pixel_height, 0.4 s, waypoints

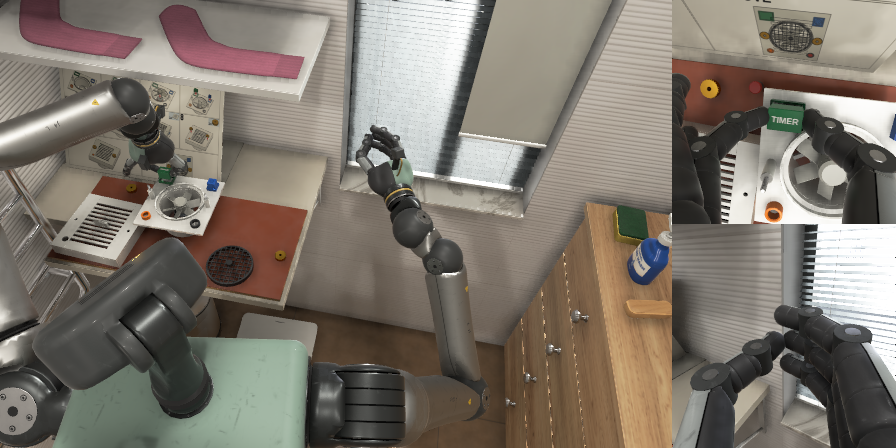R 96 714 817, -28 -10 95, 96 -8 28, 0, tips 0 -8 144, 23 2 146, 0 7 147, -23 2 146. L -380 832 836, -6 95 32, 98 11 -15, 22, tips 0 22 144, 23 -78 145, 0 -18 146, -23 -81 144. Base. Camera 944, 2 77 63, 100 -2 0

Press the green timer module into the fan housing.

R372139230t500503499i500500500m500497499r500500500 L163169109499500499485t500486495i500500500m500520492r500500500 B500500500
